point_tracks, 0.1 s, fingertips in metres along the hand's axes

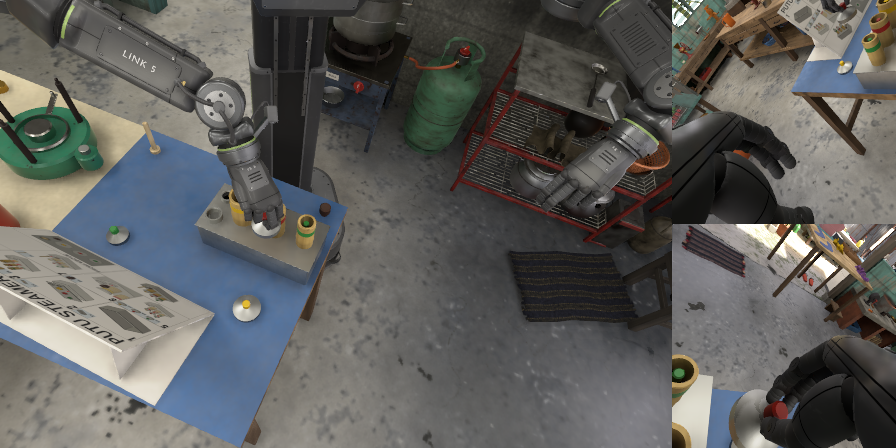R -121 -15 660, -14 53 84, 58 73 -37, 10, tips 13 28 104, 20 49 105, 5 50 105, -9 35 49, -18 35 44. L 359 -46 628, -13 52 85, 79 -46 41, 32, tips 13 -17 105, 20 -62 105, 5 -62 105, -8 -34 56, -18 -33 50. Base. Camera 805, 14 -52 -84
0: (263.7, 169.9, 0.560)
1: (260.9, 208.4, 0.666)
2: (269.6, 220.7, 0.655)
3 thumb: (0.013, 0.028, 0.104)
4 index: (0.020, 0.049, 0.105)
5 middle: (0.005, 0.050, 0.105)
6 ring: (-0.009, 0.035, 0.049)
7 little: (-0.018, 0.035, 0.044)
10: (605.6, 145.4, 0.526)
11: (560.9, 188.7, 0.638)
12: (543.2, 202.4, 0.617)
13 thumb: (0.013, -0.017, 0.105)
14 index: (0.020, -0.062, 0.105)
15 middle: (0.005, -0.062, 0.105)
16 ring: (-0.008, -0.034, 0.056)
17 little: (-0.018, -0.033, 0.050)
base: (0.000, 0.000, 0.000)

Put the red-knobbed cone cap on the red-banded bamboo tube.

0: (272.4, 150.9, 0.602)
1: (269.5, 191.2, 0.707)
2: (276.1, 198.4, 0.701)
3 thumb: (0.014, 0.034, 0.102)
4 index: (0.020, 0.047, 0.104)
5 middle: (0.004, 0.045, 0.103)
6 ring: (-0.009, 0.035, 0.048)
10: (605.4, 145.1, 0.526)
11: (560.7, 188.5, 0.638)
12: (543.1, 202.2, 0.617)
